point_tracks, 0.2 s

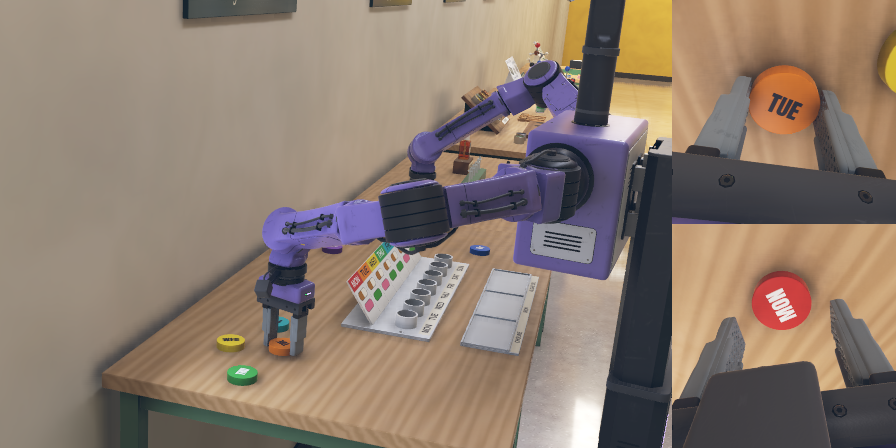R 210 13 2278, -7 96 27, -94 3 -33, 70. L -95 216 1602, -7 96 27, -82 -21 54, 50. Base. Camera 660, 6 -96 -27
0: (420.7, 182.8, 2.245)
1: (432.1, 227.4, 2.293)
2: (400.4, 228.5, 2.263)
10: (285.8, 279.4, 1.569)
11: (267.5, 336.2, 1.621)
12: (297.8, 347.1, 1.583)
base: (0.000, 0.000, 0.000)

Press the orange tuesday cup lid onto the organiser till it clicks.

0: (426.1, 183.3, 2.244)
1: (439.0, 228.9, 2.283)
2: (405.1, 228.2, 2.270)
10: (293.7, 260.0, 1.570)
11: (278.8, 318.1, 1.620)
12: (302.0, 327.2, 1.586)
base: (0.000, 0.000, 0.001)
